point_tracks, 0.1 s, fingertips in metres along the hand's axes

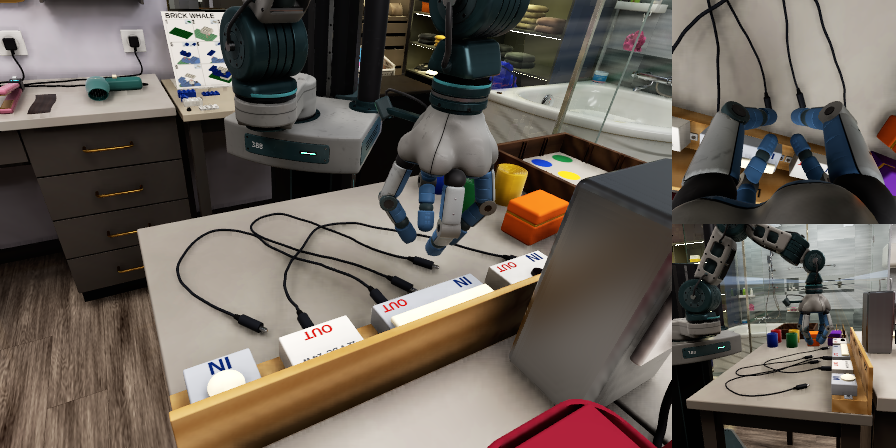R 120 9 523, -6 85 53, 100 4 3, 33, tips 0 -26 157, 26 0 157, 0 26 157, -26 0 157. Base. Camera 360, 5 -85 -53
0: (448.3, 140.4, 0.460)
1: (408.7, 229.5, 0.522)
2: (450.2, 231.3, 0.524)
3 thumb: (0.000, -0.026, 0.157)
4 index: (0.026, 0.000, 0.157)
5 middle: (0.000, 0.026, 0.157)
6 ring: (-0.026, 0.000, 0.157)
base: (0.000, 0.000, 0.000)

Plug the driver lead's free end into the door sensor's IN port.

0: (479.8, 135.2, 0.485)
1: (438.7, 221.6, 0.545)
2: (477.5, 221.8, 0.551)
5 middle: (0.000, 0.027, 0.157)
